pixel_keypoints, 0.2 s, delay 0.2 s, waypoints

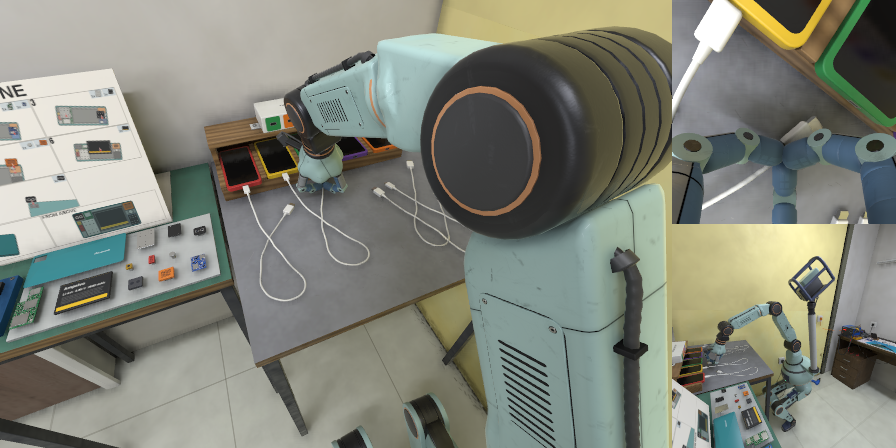R -30 -89 693, 1 37 93, 87 -46 17, 1, tips 0 -9 132, 6 4 129, -8 5 132. Base. Head -22 47. Camera 466, 0 -68 -73

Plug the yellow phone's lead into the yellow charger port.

R483392490481442491491434493t500506496i496497498m508494494 B500500500 E500497
